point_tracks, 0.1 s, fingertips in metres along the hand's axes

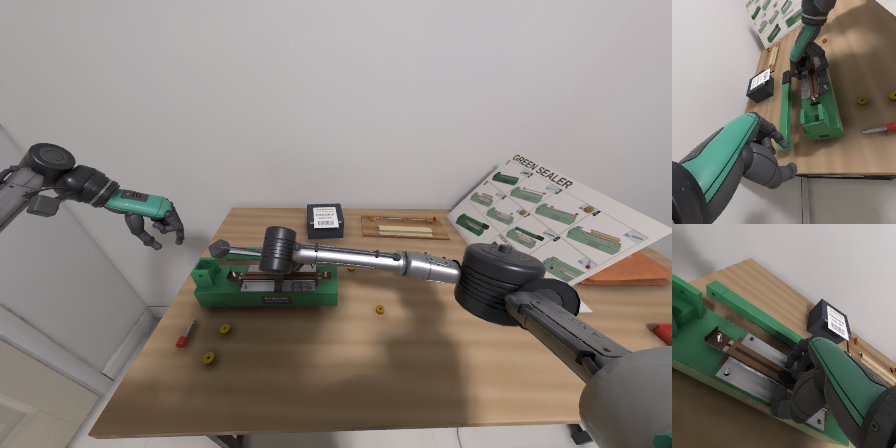R -135 134 552, -14 80 59, -2 -60 80, 18, tips 16 24 106, 17 70 107, 6 44 75, -10 40 66, -22 39 59. L -390 42 519, -3 80 60, -90 24 -36, 14, tips 15 -26 124, 15 -67 125, 6 -43 74, -10 -40 66, -21 -39 59. Base. Head -12 29. Camera 497, 3 -80 -60
0: (279.7, 240.7, 0.482)
1: (278.7, 283.5, 0.537)
2: (281.4, 271.4, 0.567)
3 thumb: (0.016, 0.024, 0.106)
4 index: (0.017, 0.070, 0.107)
5 middle: (0.006, 0.044, 0.075)
6 ring: (-0.010, 0.040, 0.066)
7 little: (-0.022, 0.039, 0.059)
10: (141.3, 195.9, 0.447)
11: (158.0, 243.2, 0.513)
12: (175.2, 239.2, 0.525)
13 thumb: (0.015, -0.026, 0.124)
14 index: (0.015, -0.067, 0.125)
15 middle: (0.006, -0.043, 0.074)
16 ring: (-0.010, -0.040, 0.066)
17 little: (-0.021, -0.039, 0.059)
base: (0.000, 0.000, 0.000)
head: (-0.204, 0.503)

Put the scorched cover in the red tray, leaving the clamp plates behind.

0: (279.6, 240.7, 0.482)
1: (278.8, 283.7, 0.537)
2: (281.6, 271.2, 0.568)
3 thumb: (0.018, 0.023, 0.107)
4 index: (0.017, 0.071, 0.108)
5 middle: (0.006, 0.043, 0.074)
6 ring: (-0.010, 0.040, 0.067)
7 little: (-0.021, 0.039, 0.059)
10: (141.6, 195.9, 0.448)
11: (158.3, 243.1, 0.513)
12: (175.3, 239.2, 0.526)
13 thumb: (0.015, -0.027, 0.124)
15 middle: (0.007, -0.043, 0.073)
16 ring: (-0.010, -0.040, 0.065)
